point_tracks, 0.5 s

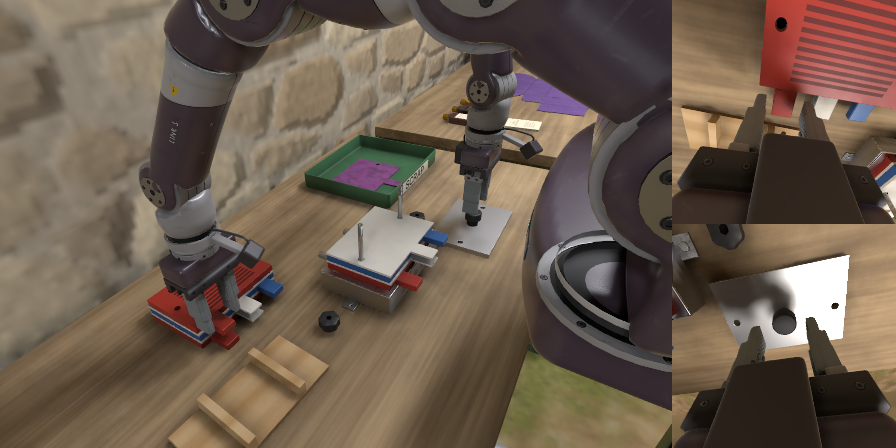R 278 -47 828, 7 83 55, 55 -49 68, 50. L -176 132 618, 7 83 55, 55 -49 67, 41. Base. Camera 1324, -6 -83 -56
0: (482.2, 143.0, 0.762)
1: (468.6, 207.5, 0.805)
2: (479.8, 191.6, 0.852)
10: (196.7, 247.2, 0.552)
11: (231.8, 298.9, 0.639)
12: (201.3, 325.0, 0.598)
base: (0.000, 0.000, 0.000)

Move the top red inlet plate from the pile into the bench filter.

0: (482.2, 142.9, 0.762)
1: (468.6, 207.5, 0.805)
2: (479.8, 191.6, 0.852)
10: (199.5, 256.5, 0.560)
11: (233.7, 306.3, 0.647)
12: (203.7, 332.6, 0.606)
